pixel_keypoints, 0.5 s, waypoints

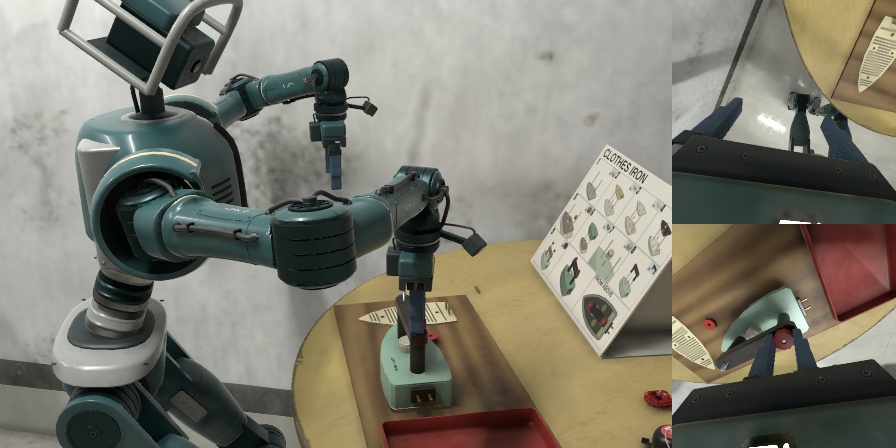R 123 145 1159, 3 94 35, -16 35 -92, 25. L -6 -102 1602, 3 94 35, 10 35 -93, 110. Base. Camera 1467, -4 -94 -35

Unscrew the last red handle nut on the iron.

R579531501574639487585642514 L494342500 B500500500
